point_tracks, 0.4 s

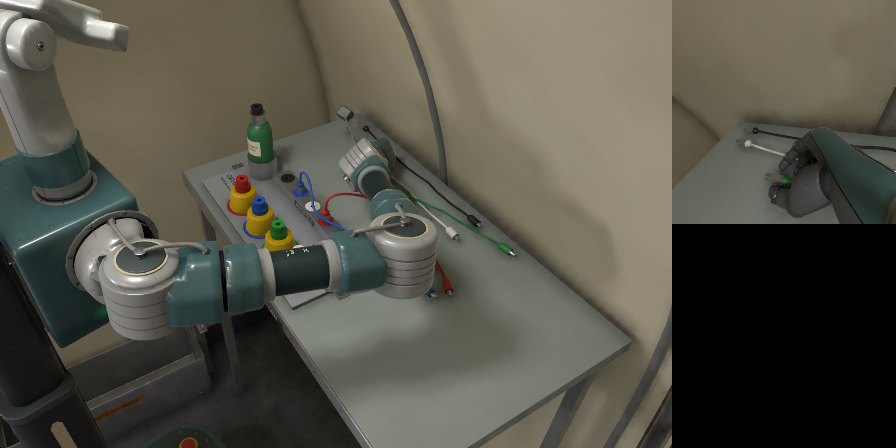R 52 -146 1322, -41 10 91, 83 -37 42, 11, tips 16 28 125, 16 65 126, 6 43 74, -10 40 66, -21 39 59. Base. Camera 794, 0 -74 -67
0: (384.3, 145.6, 1.213)
1: (352.5, 159.8, 1.315)
2: (363.8, 155.3, 1.328)
3: (0.016, 0.028, 0.125)
4: (0.016, 0.065, 0.126)
5: (0.006, 0.043, 0.074)
6: (-0.010, 0.040, 0.066)
7: (-0.021, 0.039, 0.059)
base: (0.000, 0.000, 0.000)

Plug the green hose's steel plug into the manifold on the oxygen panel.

0: (384.0, 147.2, 1.215)
1: (354.3, 160.7, 1.320)
2: (361.7, 157.7, 1.328)
3: (0.015, 0.036, 0.125)
4: (0.016, 0.058, 0.126)
5: (0.006, 0.043, 0.075)
